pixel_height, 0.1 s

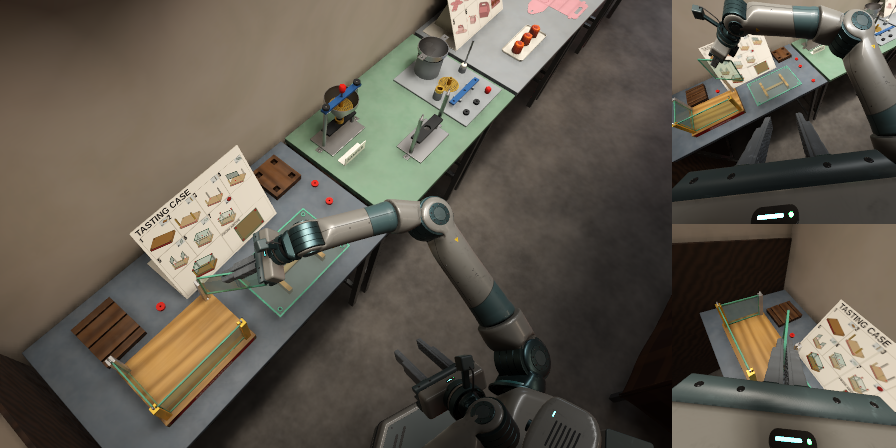R -207 1108 452, -76 64 -12, -18 -4 98, 4. L 221 983 239, -32 71 63, 89 0 45, 45. Base. Camera 1437, 5 87 48, 100 -6 0

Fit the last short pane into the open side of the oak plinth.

R221276327500526500496 L410351455500500500500 B500500500
